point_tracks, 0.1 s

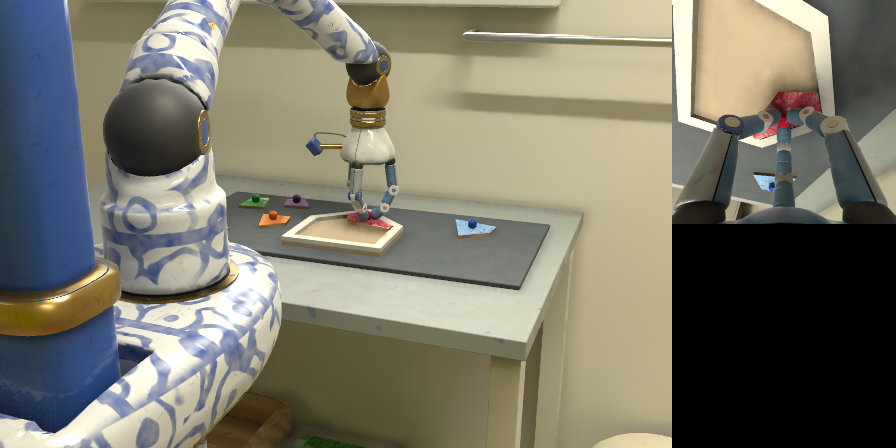R 53 -21 1410, 0 96 29, 47 -26 85, 9, tips 0 -13 146, 10 6 146, -11 6 146. Base. Camera 1240, -1 -95 -31
0: (366.6, 142.0, 1.375)
1: (362.2, 212.9, 1.398)
2: (369.5, 208.7, 1.423)
3: (0.000, -0.013, 0.146)
4: (0.010, 0.006, 0.146)
5: (-0.011, 0.006, 0.146)
base: (0.000, 0.000, 0.000)

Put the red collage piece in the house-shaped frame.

0: (368.7, 143.0, 1.377)
1: (365.4, 213.1, 1.404)
2: (370.4, 210.2, 1.421)
3: (0.000, 0.001, 0.138)
4: (-0.007, -0.004, 0.134)
5: (0.007, -0.005, 0.134)
